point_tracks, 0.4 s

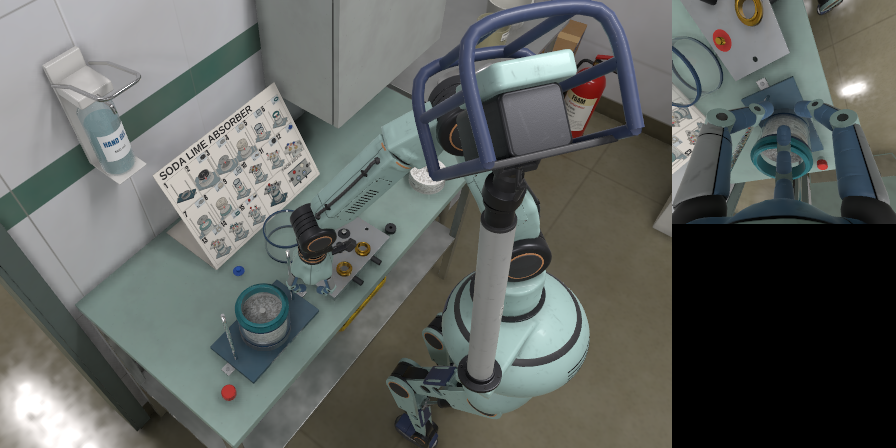R -55 134 1319, -4 51 86, -7 86 -51, 29, tips 0 -22 146, 19 11 147, -19 11 147. Base. Camera 1283, 0 -60 -80
0: (311.5, 258.3, 1.216)
1: (311.9, 272.6, 1.332)
2: (309.9, 292.1, 1.307)
3: (0.000, -0.022, 0.146)
4: (0.019, 0.011, 0.147)
5: (-0.019, 0.011, 0.147)
base: (0.000, 0.000, 0.000)

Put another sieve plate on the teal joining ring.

0: (333.1, 227.4, 1.292)
1: (332.7, 246.1, 1.405)
2: (328.4, 263.4, 1.378)
4: (0.019, 0.011, 0.146)
5: (-0.020, 0.011, 0.147)
